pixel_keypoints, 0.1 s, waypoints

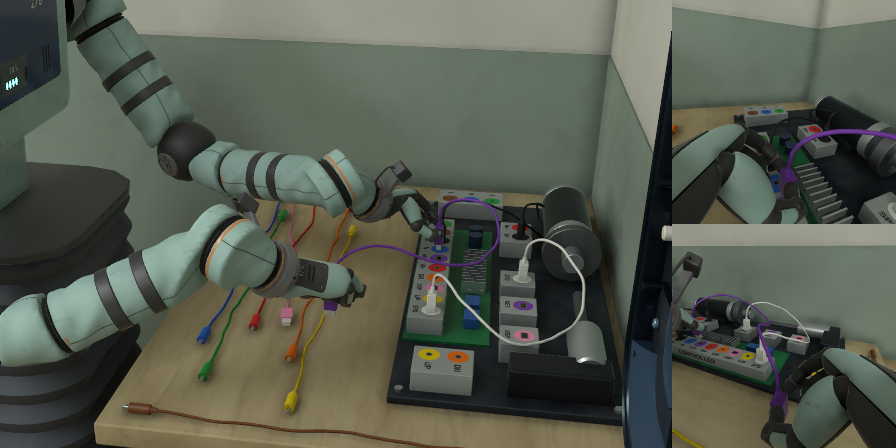R -4 92 1170, 10 41 91, 99 7 -14, 5, tips 15 26 90, 15 50 92, 5 38 53. L 153 14 1380, 74 65 15, -16 39 -90, 5, tips 15 -26 91, 15 -50 92, 6 -37 53. Base. Camera 1484, 1 -92 -40

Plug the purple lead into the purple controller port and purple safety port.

R484555500488609500504610500t502519489i504483488m500500500 L543434501603519502604511499t502481490i504518488m500500500 B500500500
